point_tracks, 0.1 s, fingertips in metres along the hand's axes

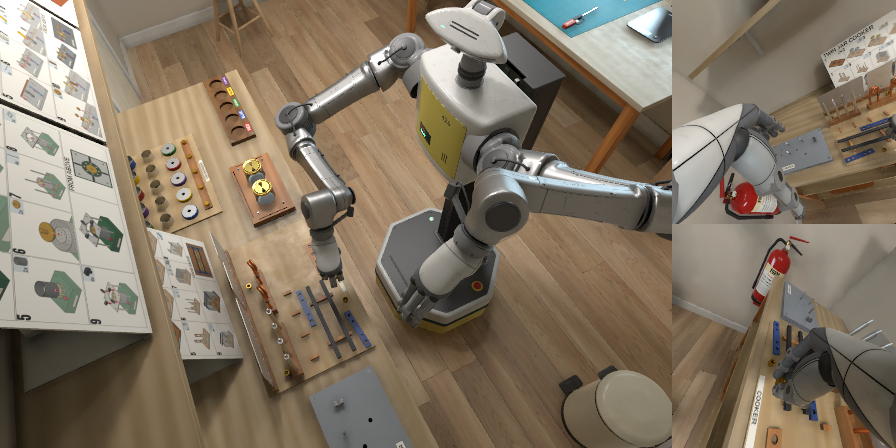R 0 147 1243, 8 52 85, 15 84 -52, 6, tips 17 38 134, 26 60 136, 6 62 135, -11 45 61. L 175 128 815, 8 51 86, 77 -57 27, 104, tips 9 10 133, 25 -112 135, 6 -113 136, -11 -113 131. Base. Camera 2061, -8 -51 -85
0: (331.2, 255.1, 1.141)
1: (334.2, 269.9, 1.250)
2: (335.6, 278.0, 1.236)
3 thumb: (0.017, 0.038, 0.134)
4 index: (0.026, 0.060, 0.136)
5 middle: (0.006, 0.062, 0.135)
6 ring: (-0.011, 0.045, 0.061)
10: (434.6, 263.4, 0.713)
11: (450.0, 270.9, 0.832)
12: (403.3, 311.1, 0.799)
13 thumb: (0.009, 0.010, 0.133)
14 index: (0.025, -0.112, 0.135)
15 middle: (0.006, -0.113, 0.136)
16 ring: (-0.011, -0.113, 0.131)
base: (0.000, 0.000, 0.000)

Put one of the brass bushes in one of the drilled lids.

0: (321.2, 238.6, 1.128)
1: (325.5, 256.0, 1.235)
2: (326.1, 262.2, 1.225)
3 thumb: (0.017, 0.050, 0.131)
4 index: (0.024, 0.054, 0.134)
5 middle: (0.007, 0.056, 0.133)
6 ring: (-0.011, 0.046, 0.060)
10: (434.2, 262.8, 0.713)
11: (449.7, 270.5, 0.832)
12: (403.1, 310.6, 0.799)
13 thumb: (0.009, 0.010, 0.134)
15 middle: (0.007, -0.112, 0.135)
